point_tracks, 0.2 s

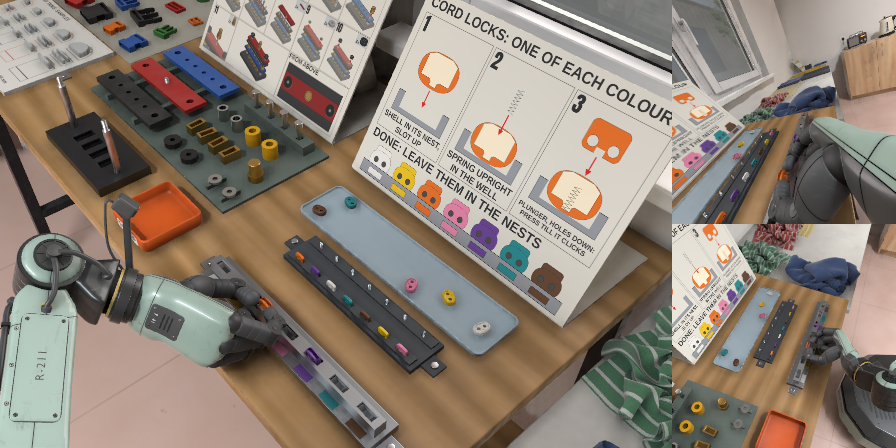R -87 107 870, 64 2 76, 64 53 -55, 6, tips 23 37 129, 24 73 131, 8 52 84, -14 49 74. Base. Camera 713, -1 -72 -70
0: (190.3, 315.4, 0.778)
1: (260.4, 301.3, 0.877)
2: (272.6, 313.7, 0.862)
3: (0.023, 0.037, 0.129)
4: (0.024, 0.073, 0.131)
5: (0.008, 0.052, 0.084)
6: (-0.014, 0.049, 0.074)
base: (0.000, 0.000, 0.000)

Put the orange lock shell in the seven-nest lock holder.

0: (189.3, 316.6, 0.778)
1: (260.1, 302.9, 0.876)
2: (271.1, 314.1, 0.863)
3: (0.023, 0.039, 0.128)
4: (0.024, 0.071, 0.130)
6: (-0.013, 0.049, 0.075)
